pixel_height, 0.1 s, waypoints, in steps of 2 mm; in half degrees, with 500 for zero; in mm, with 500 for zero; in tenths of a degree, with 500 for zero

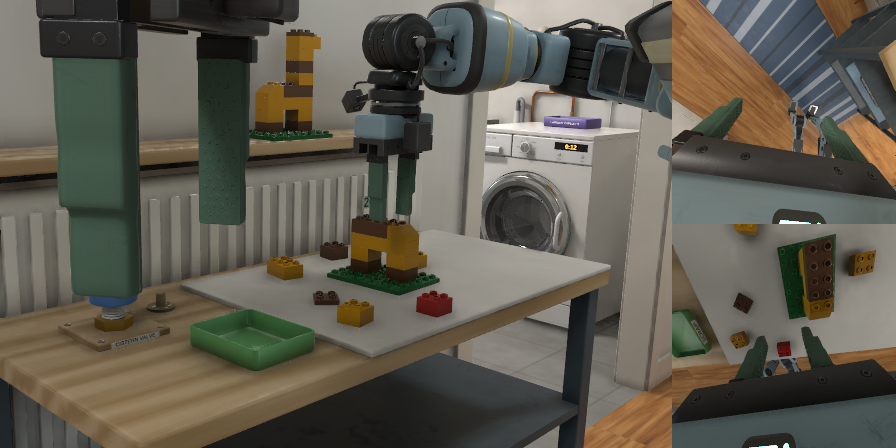R 76 178 993, 0 100 0, 62 0 78, 48. L -61 61 299, 0 100 0, 16 0 99, 110. Base. Camera 1103, 1 20 98, 100 -3 0

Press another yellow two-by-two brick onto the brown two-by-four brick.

R371234452500494500500 L174222521 B500500500
